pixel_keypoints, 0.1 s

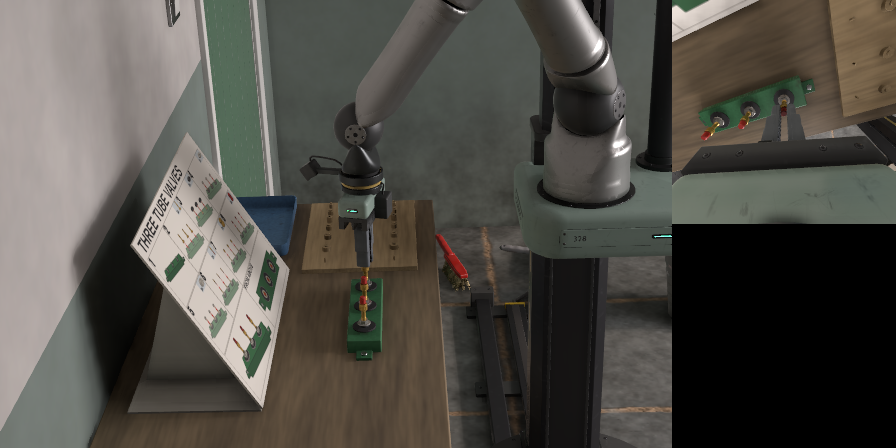R 47 53 1806, 5 91 42, 29 -42 86, 8. Base. Camera 893, -6 -90 -42

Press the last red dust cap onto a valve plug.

R524445500526551502529543498 B500500500
